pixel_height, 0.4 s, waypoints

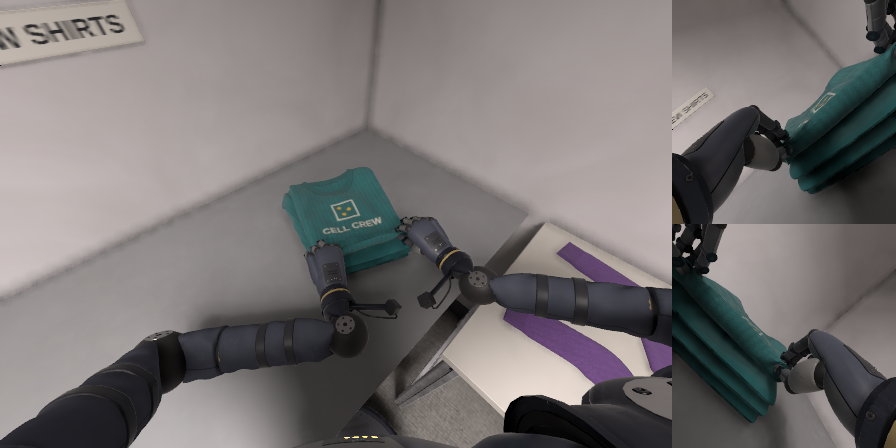R 176 518 417, -20 72 67, -47 -67 58, 0, tips 23 47 121, 20 62 127, 5 56 125, -13 50 121, -28 52 109. L -25 517 349, -25 72 65, 10 69 -72, 0, tips 16 -43 122, 21 -58 127, 2 -56 126, -13 -49 123, -27 -49 110. Base. Head -9 49. Camera 612, 0 75 66, 100 0 0

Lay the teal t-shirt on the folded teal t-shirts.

R402236091499500500500t498527483i500473488m500490494r500500500l500501500 L325258091500500500500t505467481i498527488m502514493r500501499l500500500 B500500500
